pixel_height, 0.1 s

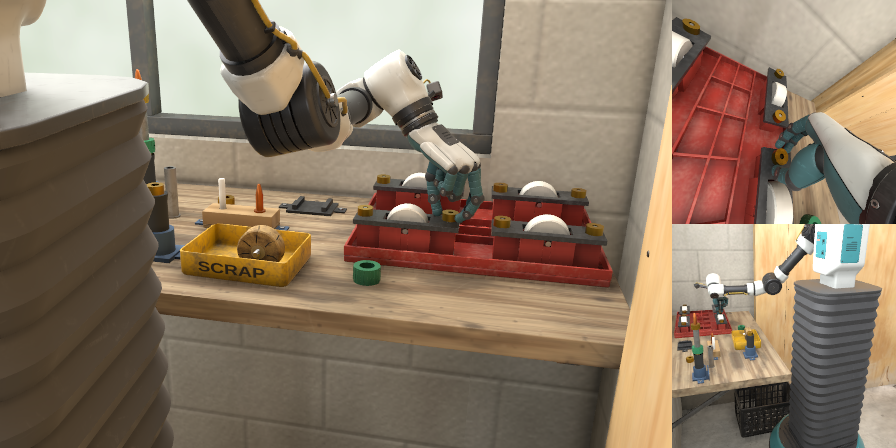R 185 322 976, -1 100 0, 82 1 -58, 25, tips 13 25 124, 24 65 126, 6 66 125, -10 43 56, -22 42 51. Base. Camera 406, 0 34 94, 100 -1 0

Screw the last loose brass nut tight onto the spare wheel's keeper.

R451209084500445499509t501498500i499506499m500505500r500498506l500498505 B500500500
